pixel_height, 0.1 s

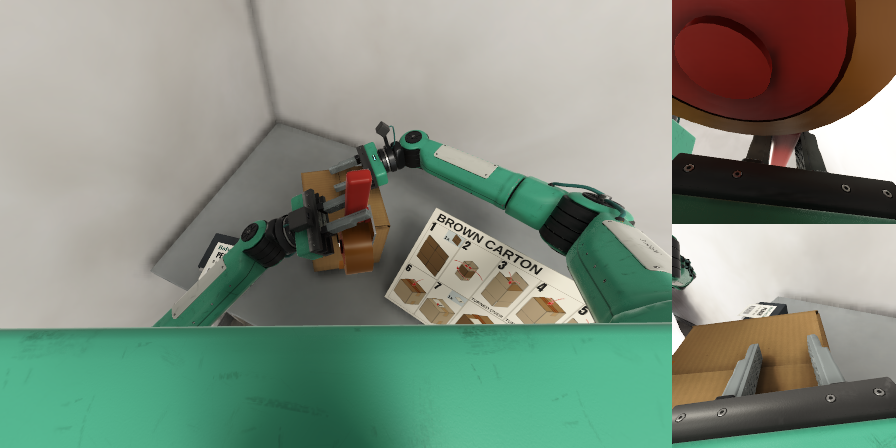R 2 566 488, -94 28 -21, -22 -1 98, 50. L 40 375 265, 85 -53 5, -16 -16 97, 23. Base. Head 0 58. Camera 789, 0 85 52, 100 0 0

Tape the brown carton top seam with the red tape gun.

R337179215501499497501 L357190420490499498477 B500500500
